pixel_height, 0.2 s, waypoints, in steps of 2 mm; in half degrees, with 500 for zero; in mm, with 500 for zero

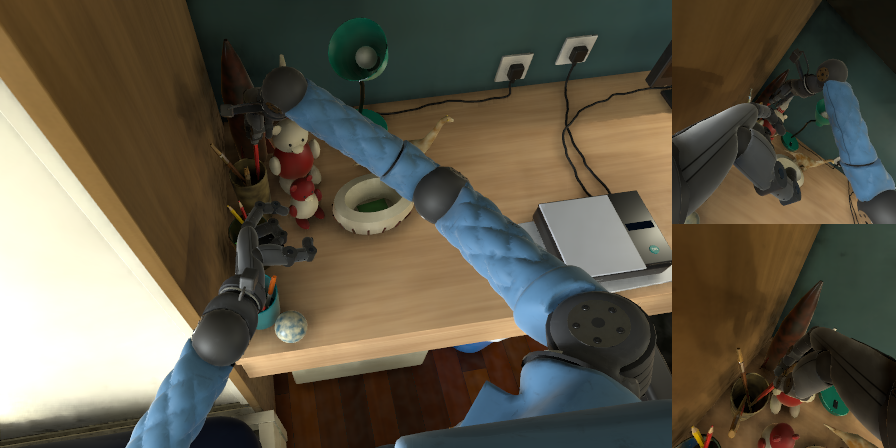R -171 724 659, -21 97 -8, -26 3 96, 0, tips 17 38 123, 24 54 125, 6 53 125, -13 48 121. L -69 662 406, 77 28 57, 62 -10 -78, 33, tips 17 -13 110, 27 -80 112, 6 -44 74, -13 -41 67. Camera 1765, -1 85 53, 100 1 0

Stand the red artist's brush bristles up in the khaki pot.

R255155492500500500500t502508498i499494498m500496498r500501500 L297226552500500500501t500501501i500500500m500500499r500500500
